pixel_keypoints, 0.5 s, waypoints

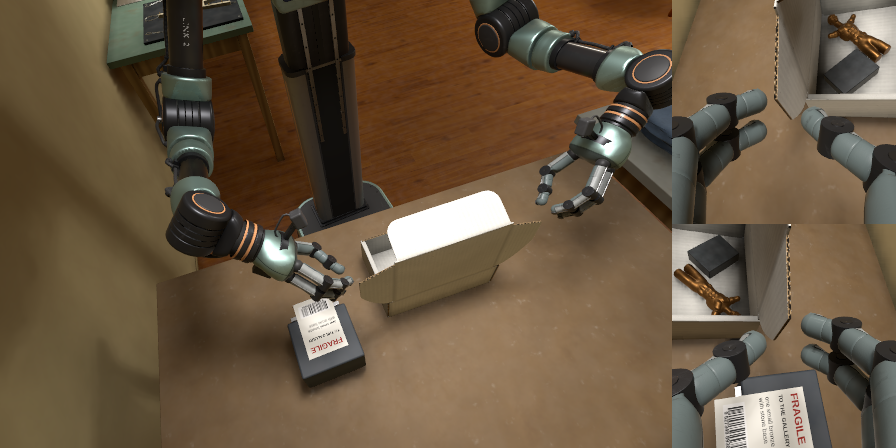R 4 86 613, 83 37 42, 16 55 -82, 23, tips 0 -21 145, 12 19 147, -12 19 147. L 380 -37 651, -52 80 29, -33 -50 80, 22, tips 0 20 146, 12 -19 147, -12 -19 147. Base. Camera 763, -10 -57 -81

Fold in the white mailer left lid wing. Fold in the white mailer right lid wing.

R447554492507569508512603510t500499501i500500500m500500500 L764397491700469506721492507t500501500i500499500 B500500500
